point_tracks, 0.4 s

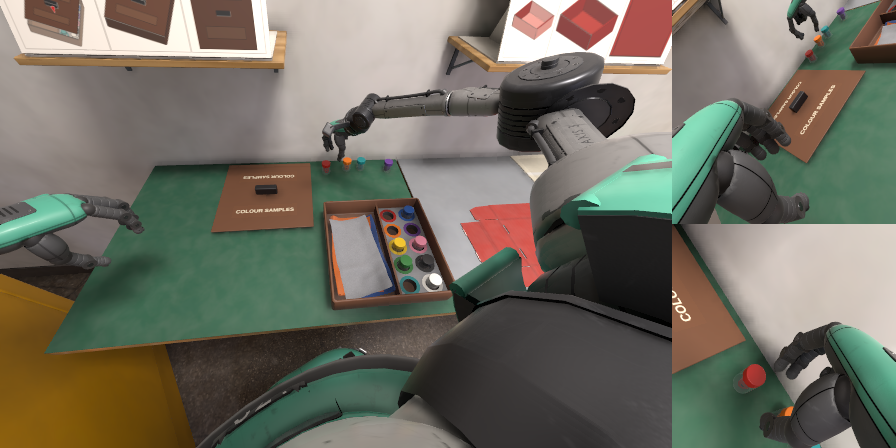R -5 -237 742, -5 52 85, -56 -72 41, 43, tips 15 18 125, 24 76 125, 6 76 125, -10 41 66, -21 39 59. L -363 32 373, 6 42 90, -45 82 -35, 50, tips 15 -14 124, 21 -79 126, 4 -79 125, -13 -79 122, -28 -82 109. Base. Head -30 48. Camera 559, 5 -61 -79
0: (335.6, 118.0, 0.639)
1: (338.9, 157.1, 0.729)
2: (328.3, 145.8, 0.754)
3: (0.015, 0.018, 0.125)
4: (0.024, 0.076, 0.125)
5: (0.006, 0.076, 0.125)
6: (-0.010, 0.041, 0.066)
7: (-0.021, 0.039, 0.059)
10: (20.8, 206.8, 0.264)
11: (99.5, 260.6, 0.360)
12: (132.9, 224.7, 0.385)
13: (0.015, -0.014, 0.124)
14: (0.021, -0.079, 0.126)
15: (0.004, -0.079, 0.125)
16: (-0.013, -0.079, 0.122)
17: (-0.028, -0.082, 0.109)
base: (0.000, 0.000, 0.000)
head: (-0.522, 0.838)

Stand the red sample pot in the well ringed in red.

0: (327.3, 121.3, 0.675)
1: (331.6, 158.0, 0.766)
2: (321.6, 147.1, 0.791)
4: (0.024, 0.075, 0.125)
5: (0.006, 0.075, 0.125)
10: (20.2, 206.8, 0.264)
11: (99.2, 260.7, 0.360)
12: (132.8, 224.6, 0.385)
14: (0.021, -0.080, 0.126)
16: (-0.013, -0.080, 0.122)
base: (0.000, 0.000, 0.001)
head: (-0.519, 0.838)
